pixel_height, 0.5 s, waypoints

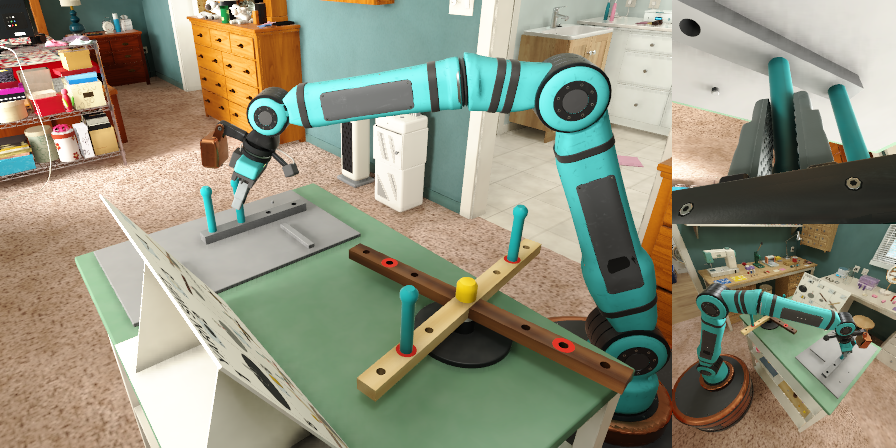R -228 474 977, -41 91 7, -16 0 -99, 17. Camera 555, -1 48 88, 100 3 0

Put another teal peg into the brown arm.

R238184122500500500483
